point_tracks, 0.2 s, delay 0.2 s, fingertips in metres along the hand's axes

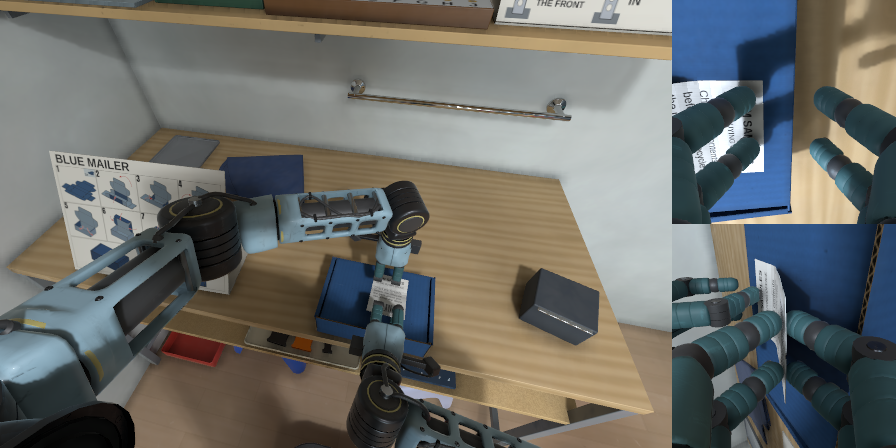R 98 177 592, 21 -31 93, -12 93 34, 0, tips 19 -9 131, 19 7 131, -19 8 131, -19 -8 131. L 118 96 674, 3 56 83, 24 -81 53, 33, tips 19 25 131, 19 -25 131, -19 -24 131, -19 25 131. Base. Camera 1496, 0 -66 -75
0: (380.6, 356.5, 0.480)
1: (385.5, 308.3, 0.588)
2: (383.7, 316.7, 0.595)
3 thumb: (0.019, -0.009, 0.131)
4 index: (0.019, 0.007, 0.131)
5 middle: (-0.019, 0.008, 0.131)
6 ring: (-0.019, -0.008, 0.131)
10: (394.4, 238.4, 0.575)
11: (389.1, 255.6, 0.689)
12: (385.6, 276.6, 0.660)
13 thumb: (0.019, 0.025, 0.131)
14 index: (0.019, -0.025, 0.131)
15 middle: (-0.019, -0.024, 0.131)
16 ring: (-0.019, 0.025, 0.131)
base: (0.000, 0.000, 0.000)

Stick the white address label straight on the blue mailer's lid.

0: (380.9, 355.2, 0.479)
1: (386.7, 302.8, 0.583)
2: (383.1, 319.8, 0.597)
3 thumb: (0.019, -0.016, 0.132)
4 index: (0.019, 0.020, 0.131)
5 middle: (-0.019, 0.017, 0.131)
6 ring: (-0.019, -0.017, 0.131)
10: (393.6, 240.4, 0.580)
11: (388.5, 256.1, 0.695)
12: (384.8, 278.2, 0.665)
14 index: (0.019, -0.028, 0.132)
15 middle: (-0.019, -0.030, 0.132)
16 ring: (-0.019, 0.026, 0.131)
